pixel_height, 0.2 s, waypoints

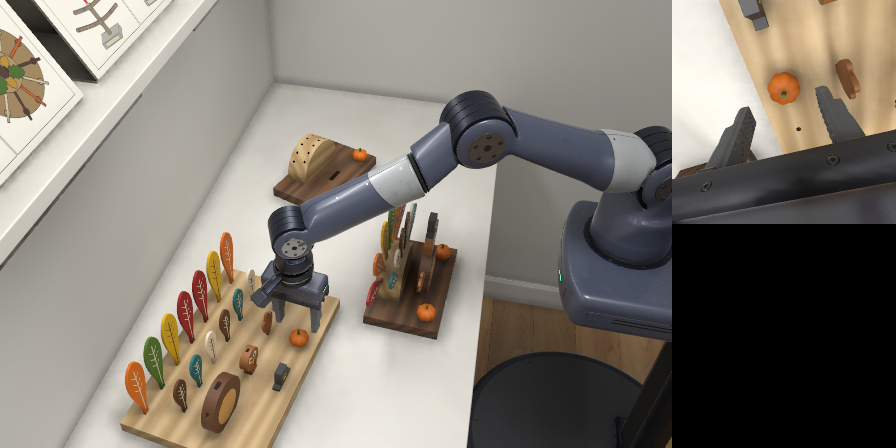R -75 1003 826, 1 100 0, -93 1 36, 60. Base. Camera 1096, 0 68 74, 100 0 0

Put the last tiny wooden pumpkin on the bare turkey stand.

R297319092500499501500 B500500500
